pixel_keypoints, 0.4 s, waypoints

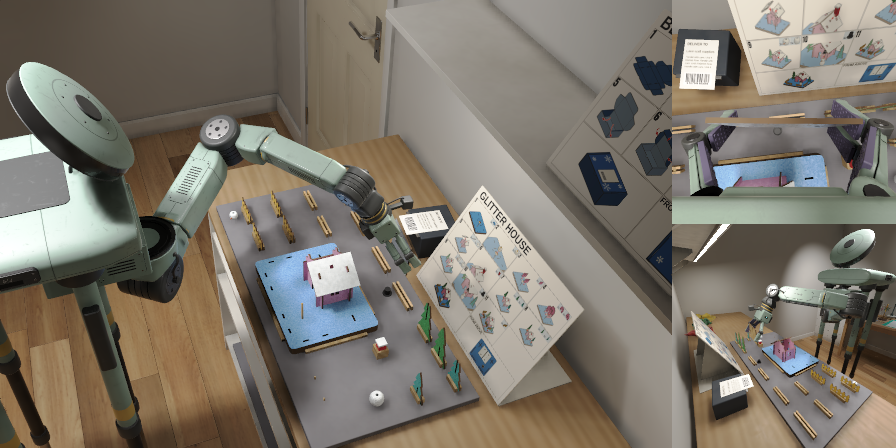R 158 59 1758, 49 55 68, 25 66 -71, 109. Base. Camera 1405, 2 -74 -67

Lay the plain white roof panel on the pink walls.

R531470506547503500543554503
